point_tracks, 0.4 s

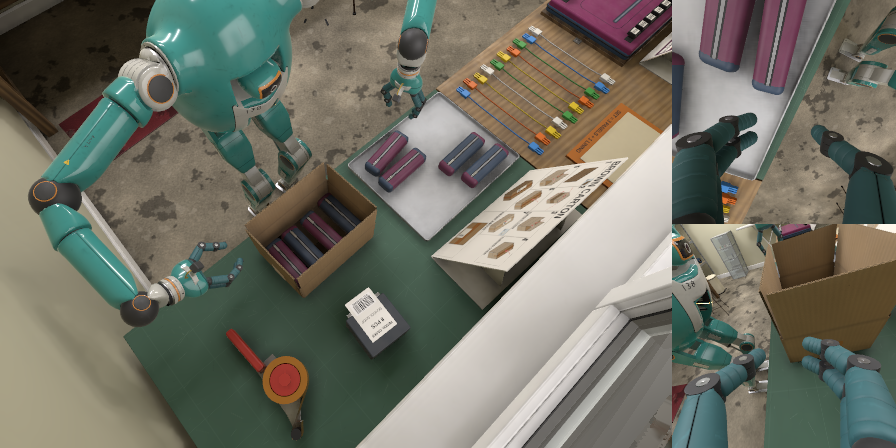R -261 77 993, 60 -41 69, 65 75 -12, 40, tips 0 -29 145, 12 28 147, -12 28 146. L 193 -344 1202, 3 39 92, -88 -43 21, 59, tips 0 39 145, 12 -37 146, -12 -37 146. Base. Camera 1096, -2 -38 -93
0: (186.3, 279.7, 0.910)
1: (220.4, 245.4, 0.996)
2: (235.7, 264.1, 0.989)
3: (0.000, -0.029, 0.145)
4: (0.012, 0.028, 0.147)
5: (-0.012, 0.028, 0.146)
10: (405.7, 77.2, 1.092)
11: (388.2, 101.4, 1.210)
12: (412.7, 111.3, 1.194)
13: (0.000, 0.039, 0.145)
14: (0.012, -0.037, 0.146)
15: (-0.012, -0.037, 0.146)
base: (0.000, 0.000, 0.000)

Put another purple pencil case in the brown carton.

0: (206.3, 279.4, 0.909)
1: (236.1, 243.9, 0.997)
2: (252.8, 261.6, 0.991)
4: (0.012, 0.028, 0.146)
10: (405.8, 77.2, 1.092)
11: (388.1, 101.4, 1.211)
12: (412.8, 111.3, 1.194)
15: (-0.012, -0.038, 0.146)
base: (0.000, -0.001, -0.062)
